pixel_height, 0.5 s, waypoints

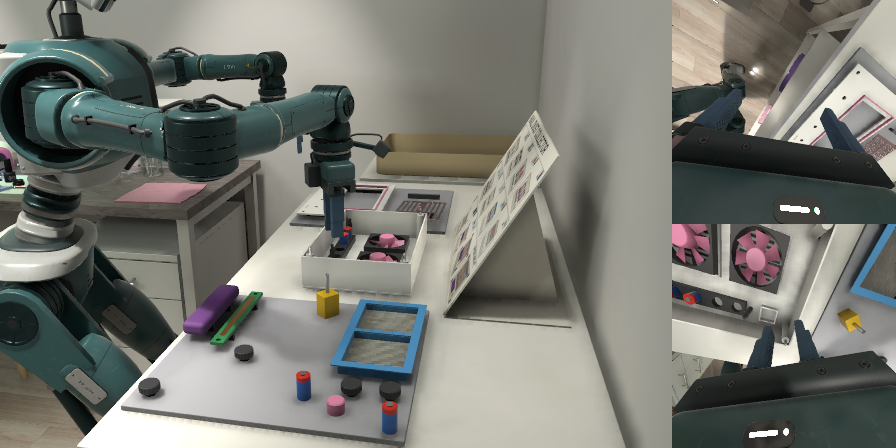R -10 352 1029, 1 100 0, 27 0 -96, 29. L -159 329 1576, 0 100 -1, 100 0 10, 110. Base. Camera 462, -1 32 95, 100 2 0

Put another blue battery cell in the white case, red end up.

R319270110500526500500 L274148133 B500500500
